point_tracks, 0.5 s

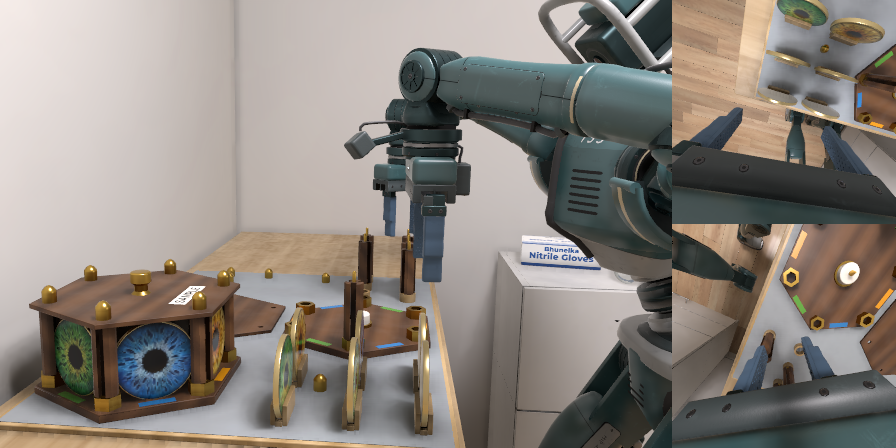R 125 9 1229, -2 99 16, -83 7 -55, 48. L 106 41 771, -1 99 17, 4 -17 99, 110. Base. Camera 373, 1 -99 -17
0: (403.8, 163.4, 1.210)
1: (415.4, 226.2, 1.248)
2: (387.1, 228.9, 1.210)
10: (429.1, 155.4, 0.751)
11: (420.2, 246.6, 0.835)
12: (431.4, 271.0, 0.707)
base: (0.000, 0.000, 0.000)

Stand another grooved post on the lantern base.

0: (410.5, 168.1, 1.261)
1: (421.2, 227.9, 1.301)
2: (395.1, 231.1, 1.261)
10: (429.0, 155.4, 0.751)
11: (420.1, 246.7, 0.835)
12: (431.3, 270.9, 0.707)
